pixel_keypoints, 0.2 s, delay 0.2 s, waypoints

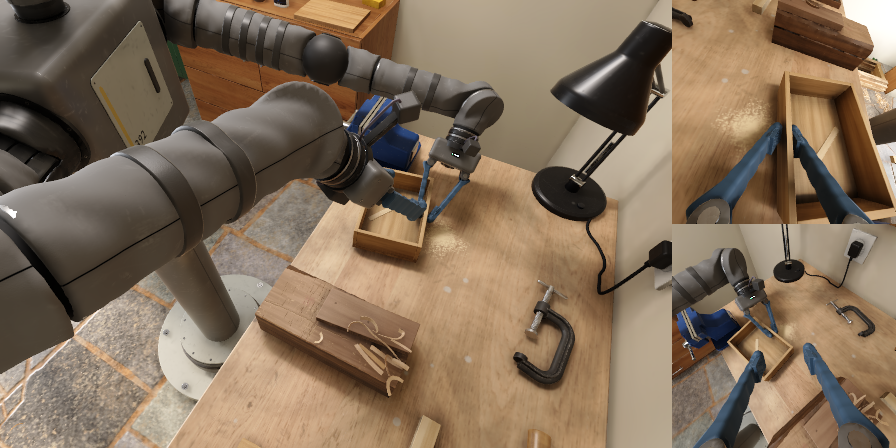R 95 -47 548, 55 16 82, 54 69 -49, 60. L 197 -21 801, -39 90 19, -90 -42 12, 7. Camera 1544, 3 -59 -80

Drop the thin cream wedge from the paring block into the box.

R522421501545429501578480501 L612409501574476503601493497
